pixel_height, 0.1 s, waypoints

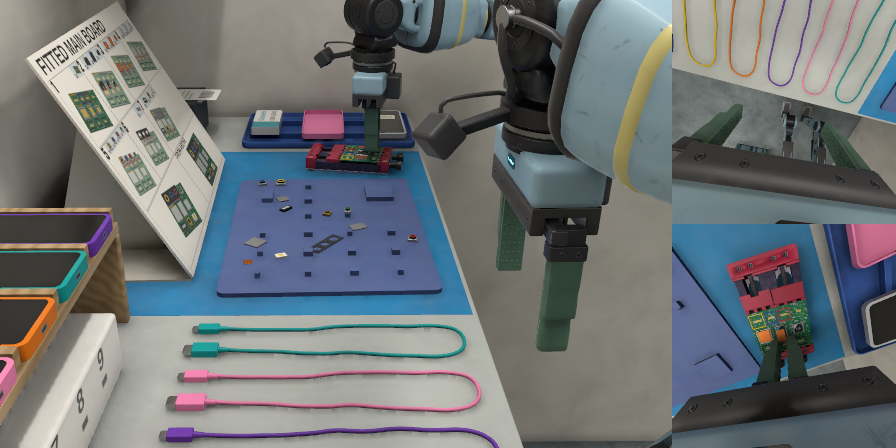R 59 382 1171, 1 100 0, 19 -1 98, 10. L 149 284 502, 0 100 0, -4 0 100, 110. Base. Camera 426, 0 41 91, 100 0 0

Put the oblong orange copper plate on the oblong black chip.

R371143040500500500498 B500500500
